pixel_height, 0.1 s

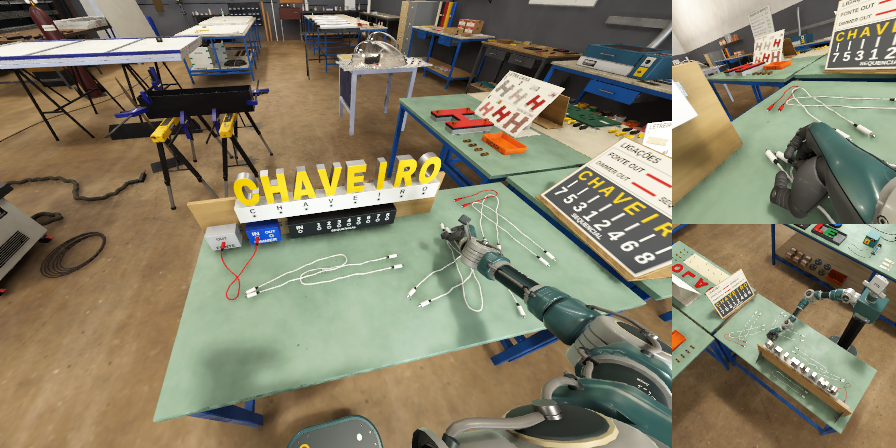R 420 630 568, -33 66 67, 87 -5 49, 10, tips 18 29 107, 18 65 108, 7 43 74, -10 41 66, -21 39 60. Base. Head -11 46. Camera 667, 0 72 70, 100 0 0

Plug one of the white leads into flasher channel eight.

R448231031491516500499t500500500i500500500m500500500r500500500l500500500 E500500
